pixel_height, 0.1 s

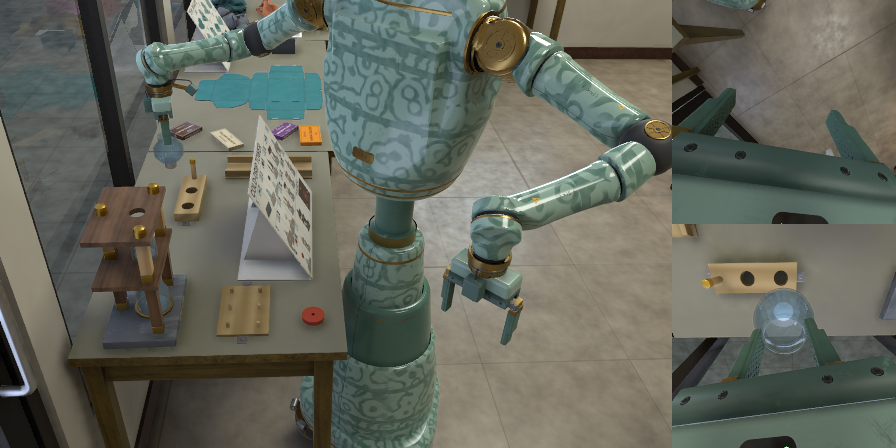R -436 789 1512, 1 100 0, 27 0 -96, 49. L 266 762 795, 0 100 0, 74 0 -67, 110. Base. Camera 1051, 2 58 82, 100 -3 0

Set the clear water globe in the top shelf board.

R157127300500509500490 L475319290 B500500500
